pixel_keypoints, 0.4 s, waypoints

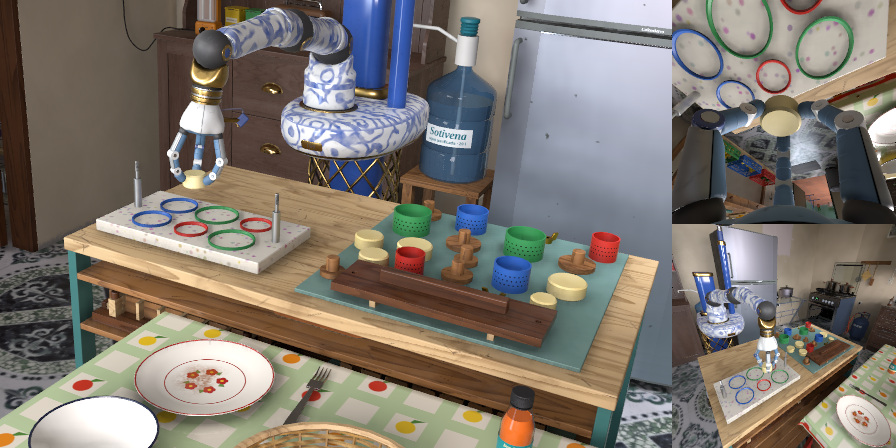R -281 -99 1640, -18 94 30, 11 32 -94, 43, tips 0 -32 146, 23 13 146, -25 14 147. Base. Camera 698, 6 -92 -38

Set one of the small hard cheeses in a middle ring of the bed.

R368338500361420496359430504t500510497i490493496m512492496 B500490500
